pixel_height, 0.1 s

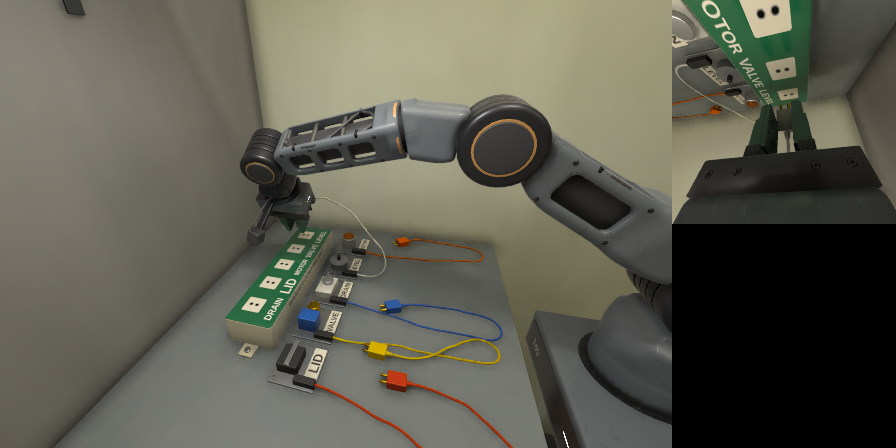R -95 307 576, 13 88 45, -96 -1 29, 20. Base. Camera 424, -2 48 88, 100 4 0

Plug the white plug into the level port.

R296221117500500500480 B500500500
